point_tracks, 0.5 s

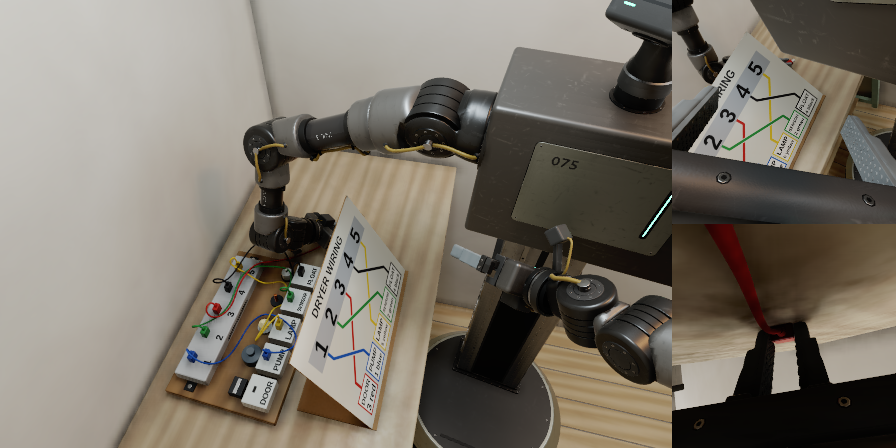R 23 15 1347, 66 -3 75, -63 -57 53, 19. L 254 63 804, -39 -25 89, 85 28 45, 110. Base. Camera 1058, -6 -64 -77
0: (314.0, 229.9, 1.257)
1: (347.2, 232.4, 1.337)
2: (338.6, 224.5, 1.358)
10: (537.3, 285.5, 0.697)
11: (509.1, 268.8, 0.833)
12: (455.4, 250.5, 0.774)
base: (0.000, 0.000, 0.000)

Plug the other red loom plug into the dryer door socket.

0: (312.3, 223.2, 1.234)
1: (344.1, 224.3, 1.318)
2: (339.5, 220.1, 1.329)
10: (537.3, 285.4, 0.697)
11: (509.1, 268.7, 0.833)
12: (455.4, 250.4, 0.774)
